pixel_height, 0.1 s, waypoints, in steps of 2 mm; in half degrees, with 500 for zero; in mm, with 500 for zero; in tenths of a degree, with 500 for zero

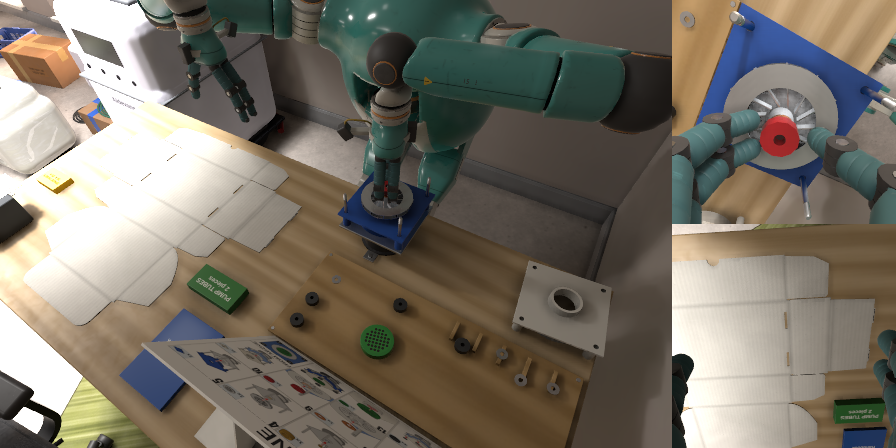R -262 449 709, 0 100 0, 83 0 -56, 126, tips 0 -75 146, 12 74 147, -12 74 147. L 58 521 526, 0 100 0, 15 0 99, 33, tips 0 25 145, 12 -25 146, -12 -24 147. Base. Camera 1406, -5 77 64, 100 7 0

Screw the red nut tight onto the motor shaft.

R220101479500500500500 L386183443500470500500t500500500i500500500m500499500 B499500500
